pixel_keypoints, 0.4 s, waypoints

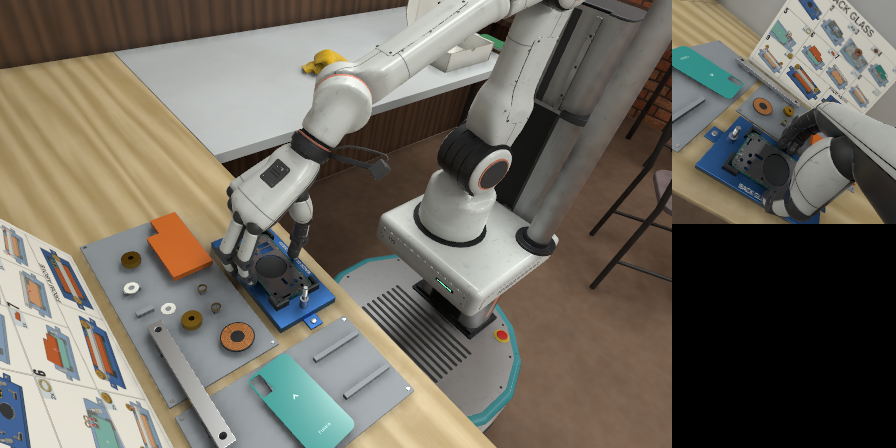R -110 61 781, -13 73 67, -76 36 -54, 72, tips 22 19 177, 34 112 178, 9 112 178, -15 61 79, -32 59 72. Base. Camera 616, 12 -73 -67

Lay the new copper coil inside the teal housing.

R437456480458522484409557480t500498500i500503500m500503500r501496507l501498505 B500500500
